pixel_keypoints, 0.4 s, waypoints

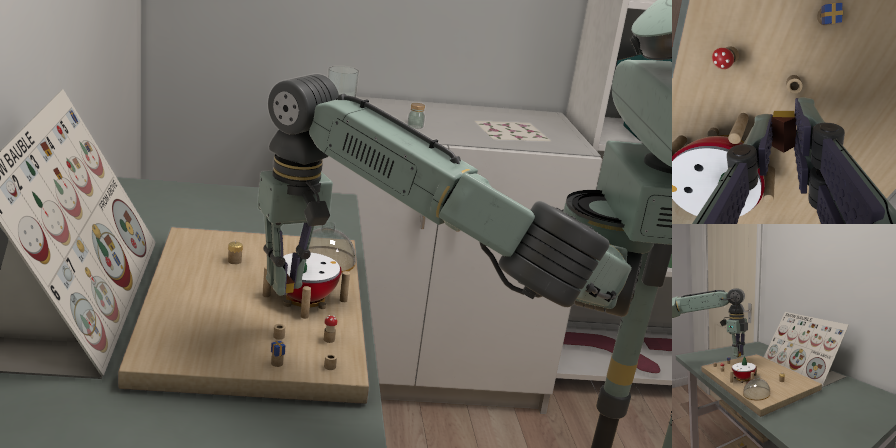R -68 71 1241, -11 90 41, -90 8 -43, 16. Camera 671, 9 -92 -39

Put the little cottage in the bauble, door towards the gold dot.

R470375542472492536452492544
